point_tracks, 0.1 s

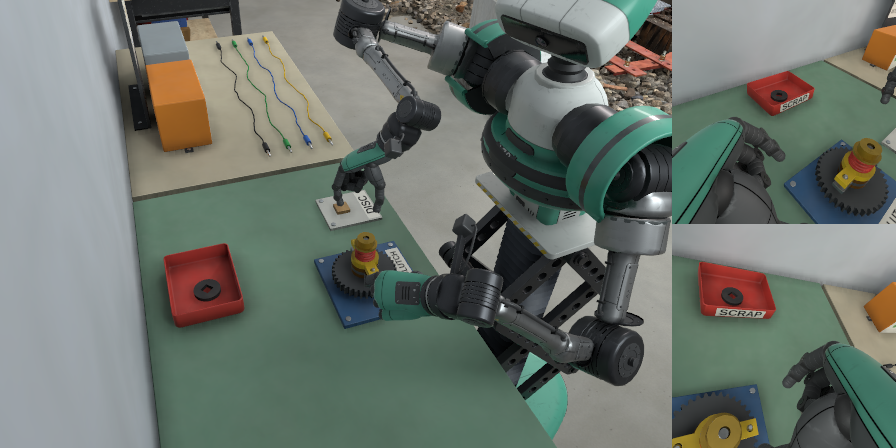R 44 -41 1097, 1 84 54, -94 -18 29, 40, tips 15 9 124, 15 84 126, 7 43 74, -10 41 66, -22 40 59. L 99 105 945, 4 13 99, 100 5 -5, 44, tips 15 -6 124, 15 -87 126, 6 -43 74, -10 -40 66, -22 -39 59. Base. Camera 869, 1 -76 -65
0: (358.0, 146.9, 1.032)
1: (371.5, 204.8, 1.089)
2: (342.8, 199.8, 1.106)
3: (0.015, 0.009, 0.124)
4: (0.015, 0.084, 0.126)
5: (0.007, 0.043, 0.074)
6: (-0.010, 0.041, 0.066)
7: (-0.022, 0.040, 0.059)
10: (397.8, 282.8, 0.826)
11: (411.8, 285.4, 0.943)
12: (374.1, 283.3, 0.946)
13: (0.015, -0.006, 0.124)
14: (0.015, -0.087, 0.126)
15: (0.006, -0.043, 0.074)
16: (-0.010, -0.040, 0.066)
17: (-0.022, -0.039, 0.059)
base: (0.000, 0.000, 0.000)

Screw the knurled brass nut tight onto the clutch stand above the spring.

0: (352.2, 132.8, 1.051)
1: (367.8, 191.1, 1.102)
2: (338.4, 189.1, 1.114)
5: (0.007, 0.044, 0.074)
7: (-0.021, 0.039, 0.060)
10: (397.9, 282.6, 0.826)
11: (411.9, 285.3, 0.943)
12: (374.2, 283.2, 0.946)
14: (0.015, -0.088, 0.126)
15: (0.007, -0.043, 0.074)
17: (-0.021, -0.039, 0.059)
